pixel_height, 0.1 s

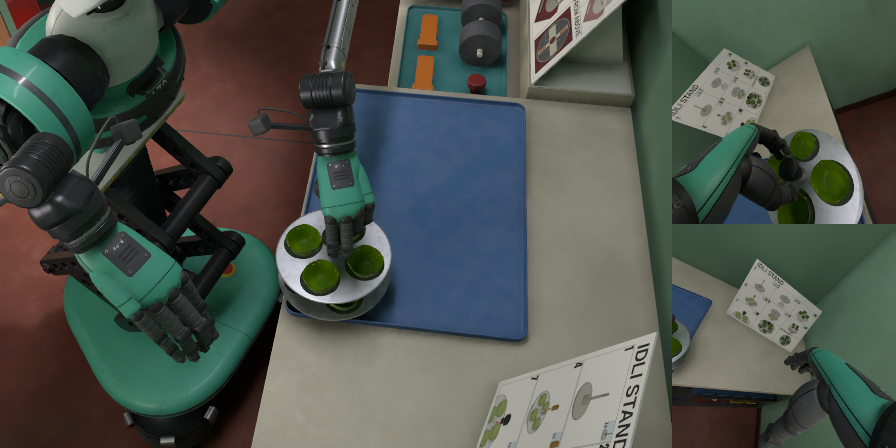R -200 754 455, 0 100 0, 85 0 -53, 96, tips 15 -12 123, 21 106 124, 4 106 125, -13 107 122, -28 104 102. L -13 935 698, -1 100 1, -23 -1 97, 40, tips 15 -19 124, 24 -74 125, 6 -74 126, -10 -39 65, -22 -39 59. Base. Camera 1073, -1 79 61, 100 1 0

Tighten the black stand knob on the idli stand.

R166311319 L333234137500453499499t500500500m500501500r500499501l500500500 B500500500
